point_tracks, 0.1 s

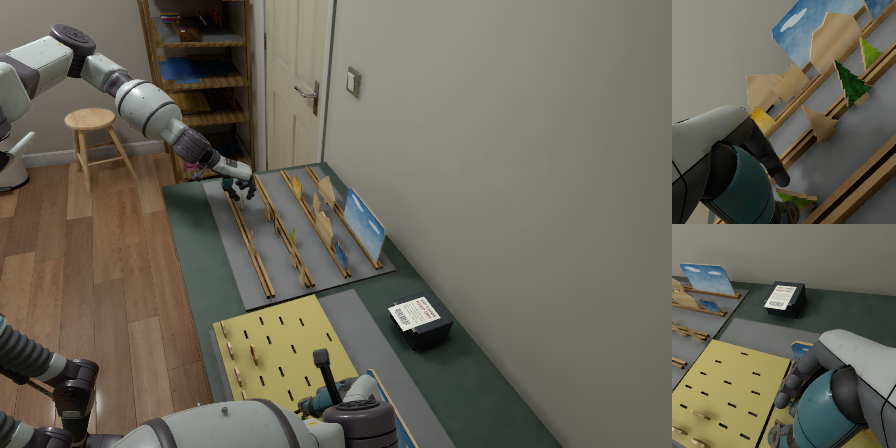R -31 296 675, -63 34 70, 74 -1 67, 19, tips 21 38 153, 30 78 154, 6 78 154. L -322 -97 1394, -3 64 77, -96 19 -19, 8, tips 21 -38 153, 24 -78 155, 9 -54 93. Base. Camera 881, 9 -78 -62
0: (365.4, 397.3, 0.592)
1: (306.9, 403.8, 0.662)
2: (325.1, 396.7, 0.689)
3: (0.021, 0.038, 0.153)
4: (0.030, 0.078, 0.154)
5: (0.006, 0.078, 0.154)
10: (236.1, 169.0, 1.302)
11: (237.6, 195.6, 1.392)
12: (245.7, 194.2, 1.397)
13: (0.021, -0.038, 0.153)
14: (0.024, -0.078, 0.155)
15: (0.009, -0.054, 0.093)
base: (0.000, 0.000, 0.000)

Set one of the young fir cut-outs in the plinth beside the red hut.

0: (365.4, 397.5, 0.592)
1: (306.9, 403.9, 0.662)
2: (325.1, 396.8, 0.688)
3: (0.022, 0.038, 0.154)
5: (0.006, 0.078, 0.155)
10: (236.0, 169.0, 1.302)
11: (237.6, 195.6, 1.392)
12: (245.6, 194.2, 1.397)
13: (0.021, -0.039, 0.153)
14: (0.024, -0.077, 0.155)
15: (0.008, -0.054, 0.093)
